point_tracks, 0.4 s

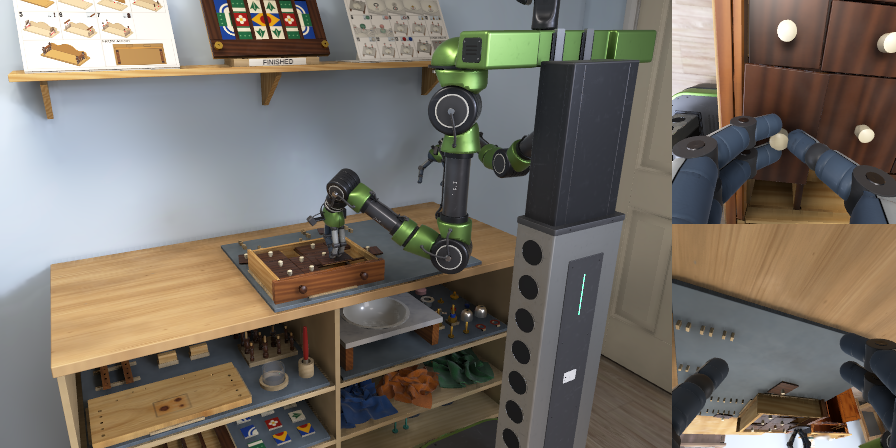R 384 -170 2172, -27 96 -11, 83 17 -54, 83, tips 0 -51 146, 12 49 147, -12 50 146. L -8 85 1641, 1 95 32, -44 -28 85, 3, tips 0 10 145, 12 -10 147, -12 -9 146. Base. Camera 723, -1 -95 -32
0: (438.6, 152.3, 2.185)
1: (419.2, 178.8, 2.199)
2: (443.1, 182.3, 2.144)
3: (0.000, -0.051, 0.146)
4: (0.012, 0.049, 0.147)
5: (-0.012, 0.050, 0.146)
10: (331.9, 213.2, 1.602)
11: (330.9, 249.8, 1.650)
12: (334.2, 252.3, 1.631)
13: (0.000, 0.010, 0.145)
14: (0.012, -0.010, 0.147)
15: (-0.012, -0.009, 0.146)
base: (0.000, 0.000, 0.000)

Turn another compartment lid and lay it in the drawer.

0: (438.6, 152.2, 2.185)
1: (419.2, 178.8, 2.199)
2: (443.2, 182.2, 2.144)
4: (0.012, 0.050, 0.147)
5: (-0.012, 0.050, 0.147)
10: (333.4, 216.5, 1.608)
11: (331.7, 253.1, 1.654)
12: (334.8, 255.3, 1.637)
13: (0.000, 0.005, 0.143)
14: (0.012, -0.005, 0.145)
15: (-0.012, -0.005, 0.145)
